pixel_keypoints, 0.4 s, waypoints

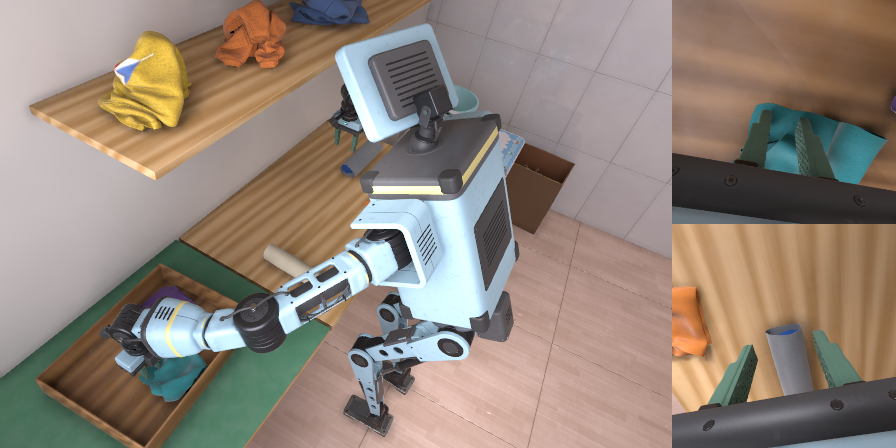R 34 -295 1726, -10 71 69, -85 -42 31, 59. L -474 369 1177, -8 70 71, 49 -60 63, 26. Base. Camera 1149, 10 -71 -69

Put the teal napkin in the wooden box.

R512339500 L302682498320705500304732494 B500500500
